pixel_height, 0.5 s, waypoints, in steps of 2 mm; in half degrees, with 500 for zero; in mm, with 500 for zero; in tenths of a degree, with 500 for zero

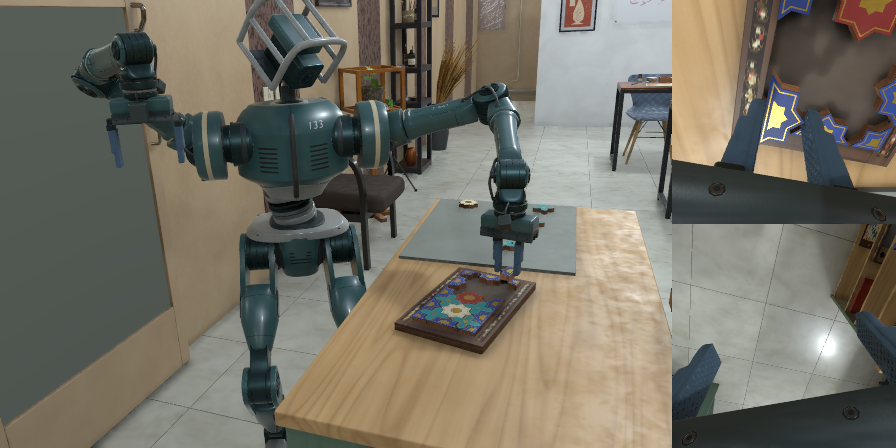R -382 231 1128, 0 100 0, 99 0 11, 110. L 347 515 1155, 1 100 0, -81 0 58, 31. Base. Camera 1384, -2 32 95, 100 5 0

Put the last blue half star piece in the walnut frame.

R149158577500500500500 L502277428499499500469 B500500500
